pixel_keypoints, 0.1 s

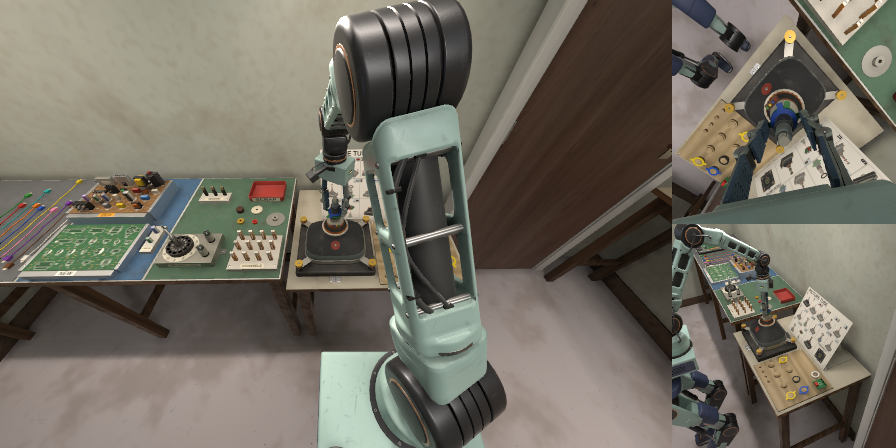R -3 -56 732, 0 66 75, -87 -37 33, 55. Base. Camera 753, 0 -66 -75

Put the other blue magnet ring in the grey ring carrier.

R498416468510471469486457475 B500500500
